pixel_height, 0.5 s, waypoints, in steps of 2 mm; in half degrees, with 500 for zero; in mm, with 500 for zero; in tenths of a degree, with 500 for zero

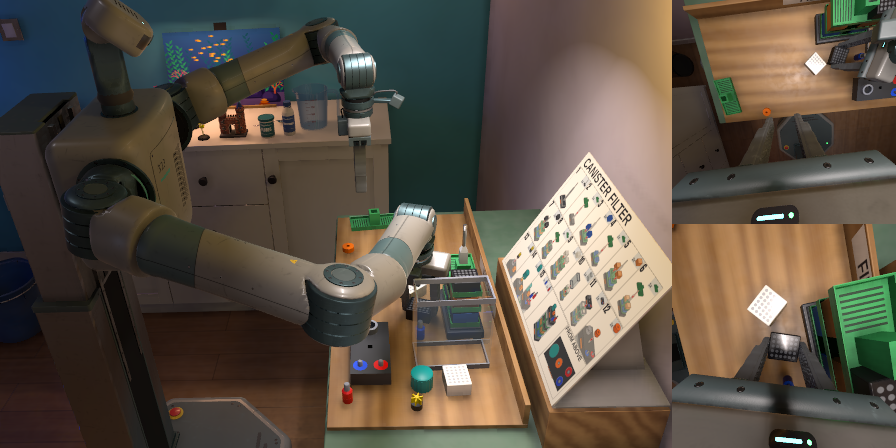R 136 881 1083, 8 97 23, 93 1 -36, 52. L 20 670 1278, 0 100 0, 1 0 -100, 38. Base. Camera 1720, -3 52 85, 100 5 0

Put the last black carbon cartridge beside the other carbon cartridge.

R419254481500495500498 L360181525 B500500500
